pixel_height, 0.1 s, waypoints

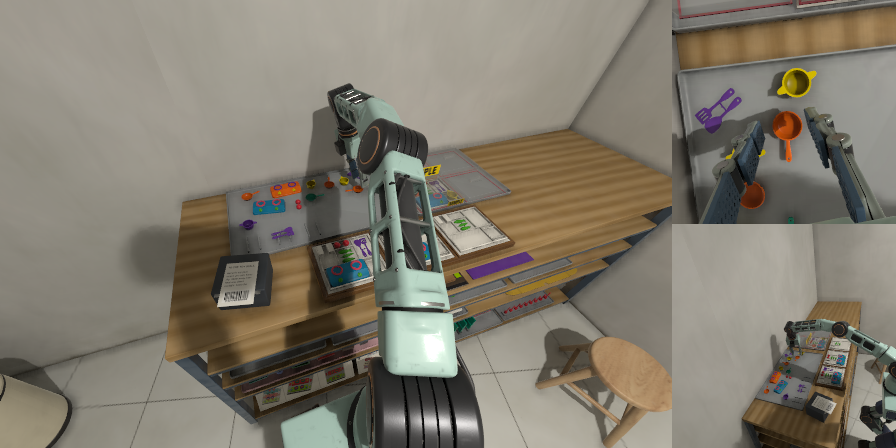R 80 539 776, 22 97 11, 47 0 -88, 50. Base. Camera 603, 0 70 71, 100 0 0

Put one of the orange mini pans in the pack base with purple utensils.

R358181041500500500500 B500500500
